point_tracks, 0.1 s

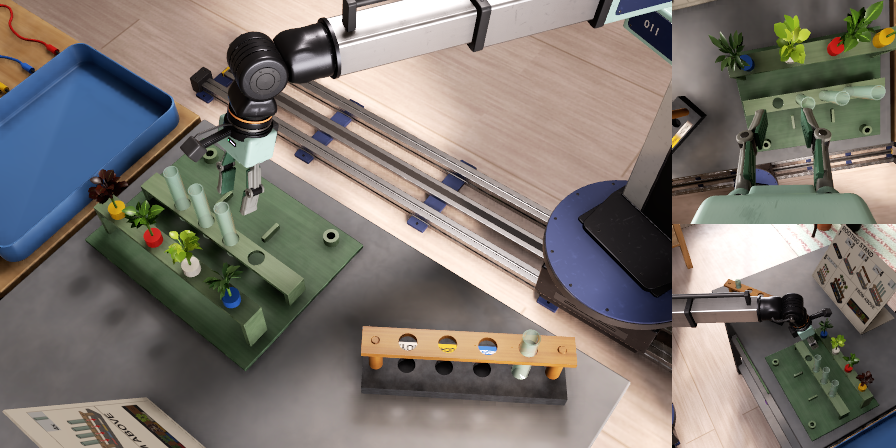R -150 -45 1199, -20 72 66, -68 -59 44, 44. Base. Camera 1164, -5 -56 -83
0: (246.3, 130.0, 1.119)
1: (249.6, 205.3, 1.184)
2: (223.6, 181.4, 1.213)
base: (0.000, 0.000, 0.000)

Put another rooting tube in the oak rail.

0: (225.0, 131.2, 1.148)
1: (227.3, 204.4, 1.214)
2: (204.5, 179.7, 1.243)
